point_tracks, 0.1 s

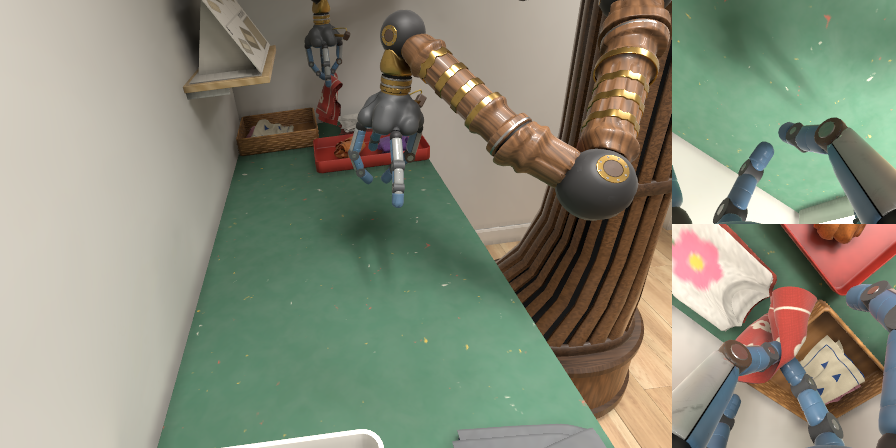R -36 -549 1655, 7 85 52, -99 11 -5, 0, tips 0 -12 180, 93 0 179, 0 8 176, -93 0 179. L 100 -102 954, -7 86 51, 99 1 12, 16, tips 0 6 176, 139 0 161, 0 -30 179, -140 0 160. Base. Camera 644, -10 -84 -52
0: (322.4, 40.4, 1.592)
1: (327.9, 74.6, 1.656)
2: (322.6, 75.1, 1.655)
3: (0.000, -0.012, 0.180)
4: (0.093, 0.000, 0.179)
5: (0.000, 0.008, 0.176)
6: (-0.093, 0.000, 0.179)
10: (389.6, 120.6, 0.893)
11: (390.2, 175.6, 0.956)
12: (373.6, 175.1, 0.952)
13: (0.000, 0.006, 0.176)
14: (0.139, 0.000, 0.161)
15: (0.000, -0.030, 0.179)
16: (-0.140, 0.000, 0.160)
base: (0.000, 0.000, 0.000)

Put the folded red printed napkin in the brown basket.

0: (322.4, 42.0, 1.619)
1: (327.0, 75.7, 1.682)
2: (321.7, 76.0, 1.681)
3: (0.000, -0.004, 0.175)
5: (0.000, 0.002, 0.172)
6: (-0.092, 0.000, 0.179)
10: (389.7, 120.6, 0.893)
11: (390.1, 175.6, 0.956)
12: (373.7, 175.1, 0.952)
14: (0.140, 0.000, 0.160)
